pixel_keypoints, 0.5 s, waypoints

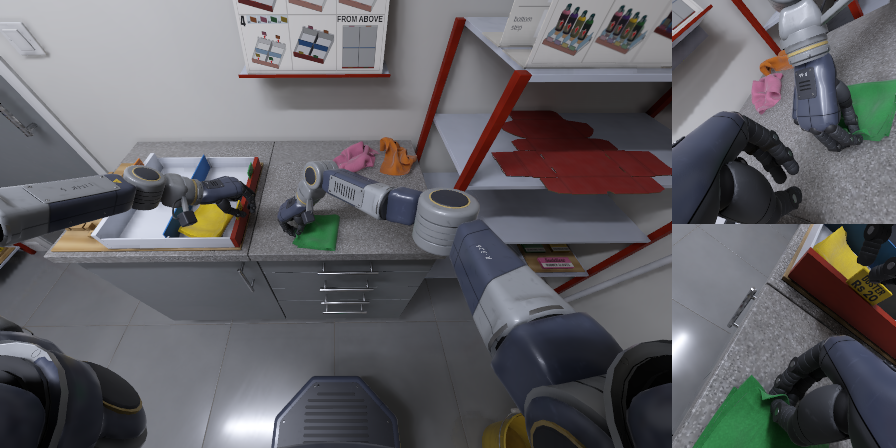R -117 24 762, 15 61 78, -99 3 16, 0, tips 16 46 122, 23 56 125, 5 53 123, -10 43 56, -22 42 51. L -246 -37 677, 19 47 86, -74 64 -19, 9, tips 15 -35 124, 24 -59 125, 6 -59 126, -10 -40 66, -22 -39 59. Base. Head 0 52. Camera 633, 0 -61 -79

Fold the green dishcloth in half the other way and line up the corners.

R451463473468504473459504476t501514494i499490496m500493497r500500500l501499500 L384439500405485498415472501t500500500i500500501m500500500r500500500l500500500 B500500500
